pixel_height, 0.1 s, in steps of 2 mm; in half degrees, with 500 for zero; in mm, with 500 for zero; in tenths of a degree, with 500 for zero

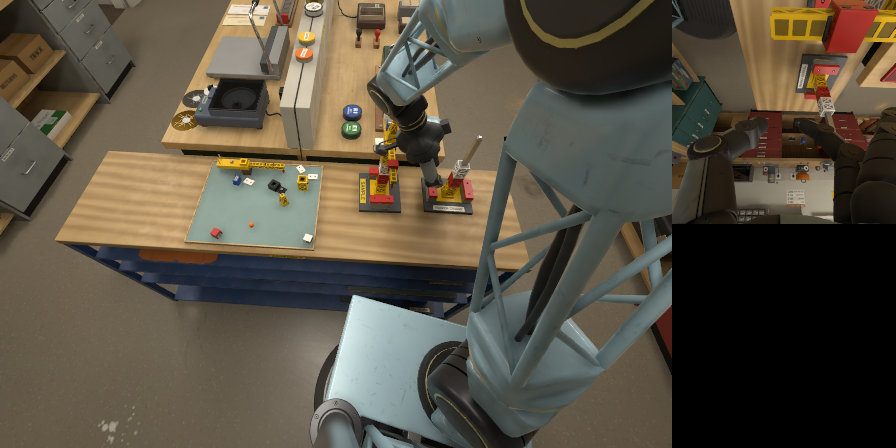R 256 576 480, 52 85 -1, 6 -3 100, 42, tips 0 -34 176, 30 123 158, 0 31 178, -30 123 158. Base. Camera 1700, 0 87 49, 100 0 0

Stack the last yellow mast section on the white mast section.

R418174571499501500501t500499500i500501499m500501500r500502499
